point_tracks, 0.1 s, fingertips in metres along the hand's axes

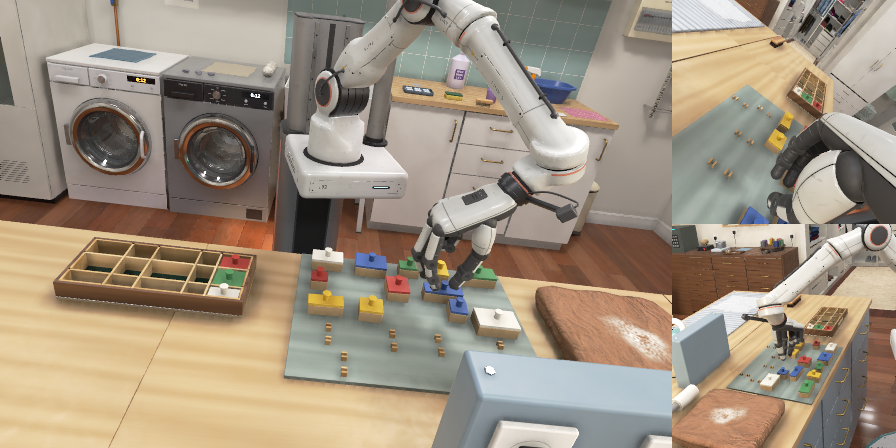R 205 103 877, -13 87 47, -99 -12 -7, 17, tips 22 48 176, 33 85 178, 9 86 178, -14 57 94, -30 55 84. Base. Camera 579, 12 -87 -48
0: (461.2, 222.3, 0.821)
1: (454.0, 279.3, 0.878)
2: (435.0, 277.2, 0.876)
3 thumb: (0.022, 0.048, 0.176)
4 index: (0.033, 0.085, 0.178)
5 middle: (0.009, 0.086, 0.178)
6 ring: (-0.014, 0.057, 0.094)
7 little: (-0.030, 0.055, 0.084)
base: (0.000, 0.000, 0.000)

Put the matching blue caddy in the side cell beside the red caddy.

0: (478.4, 227.1, 0.826)
1: (470.7, 283.4, 0.884)
2: (451.9, 281.5, 0.882)
6 ring: (-0.014, 0.058, 0.093)
